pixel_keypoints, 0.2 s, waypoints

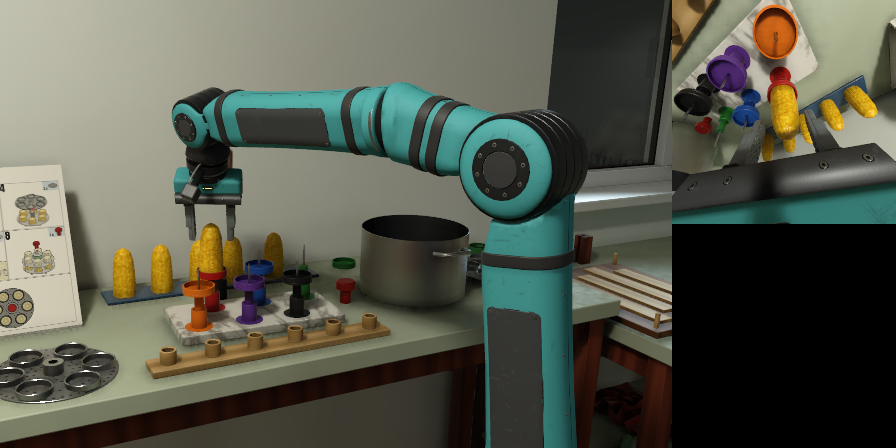R -221 15 1303, -5 83 56, -100 -2 -6, 56. Camera 505, 3 -97 -24

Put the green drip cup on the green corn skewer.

R384383503410473502368470506
